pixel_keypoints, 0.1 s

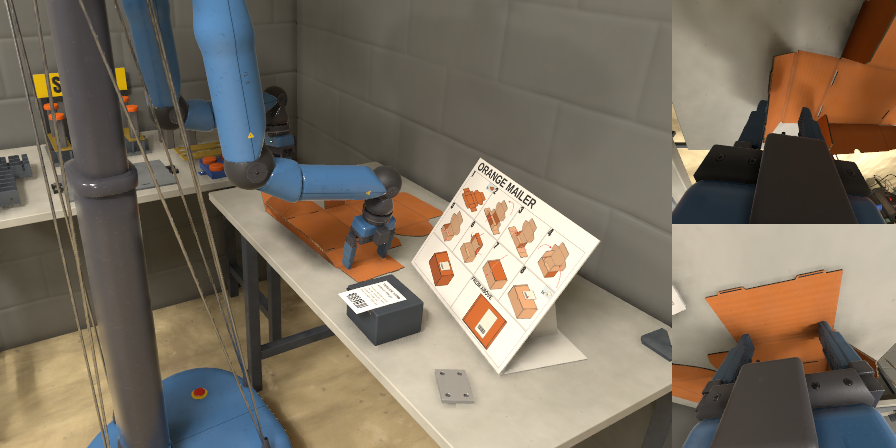R 71 80 1436, -17 77 62, -84 23 -50, 94. L -154 -138 1717, 9 95 29, 54 20 -82, 46. Base. Camera 725, 3 -90 -44

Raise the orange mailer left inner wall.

R537494502546540503507560501 L432371536445428522438432518 B500500500
